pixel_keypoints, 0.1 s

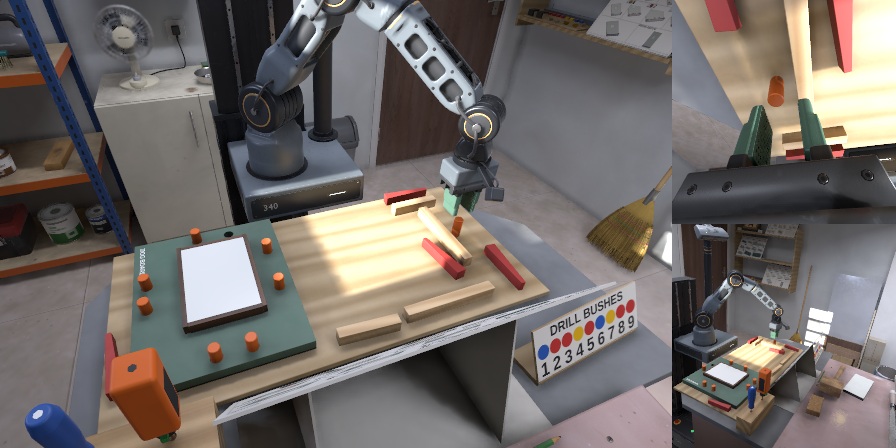R 256 -41 806, -2 78 63, -94 21 -28, 30. Base. Camera 1420, 1 -78 -63

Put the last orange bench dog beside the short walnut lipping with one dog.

R637403512634474511614481511 B500500500
